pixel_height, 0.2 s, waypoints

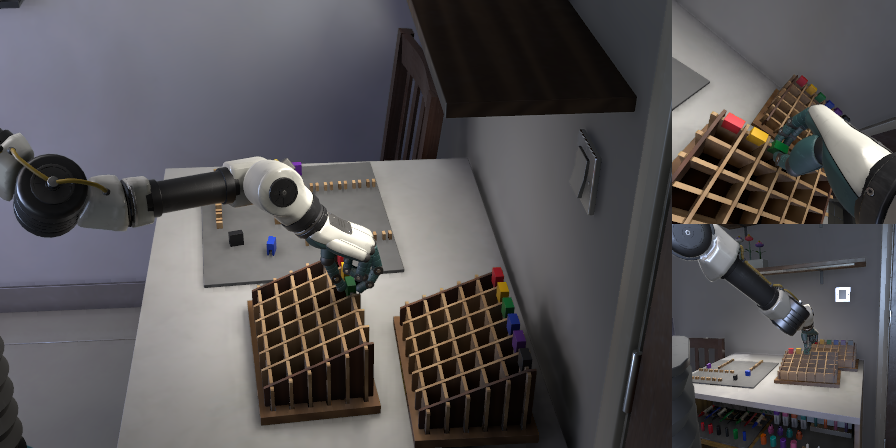R 14 938 1337, 5 100 2, 99 -5 11, 12, tips 14 32 124, 23 59 126, 6 60 125, -10 43 56, -22 42 51. Base. Camera 1067, -1 53 85, 100 1 0

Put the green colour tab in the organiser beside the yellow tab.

R350280132500500500513t500494500i500509500m500507500r500499503l501498503 B500500500
